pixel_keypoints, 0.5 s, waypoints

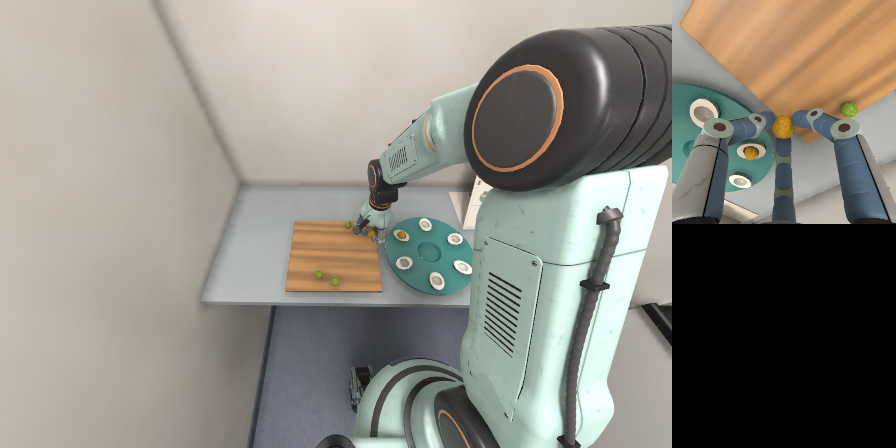R 115 29 715, -1 57 82, -31 -78 54, 22, tips 0 -19 146, 17 9 146, -16 9 146. Base. Head 0 54. Camera 642, 0 -58 -81

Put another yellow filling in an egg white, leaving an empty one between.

R584508433573547446569535437t500504499i494497497m505497497 B500500500 E499500
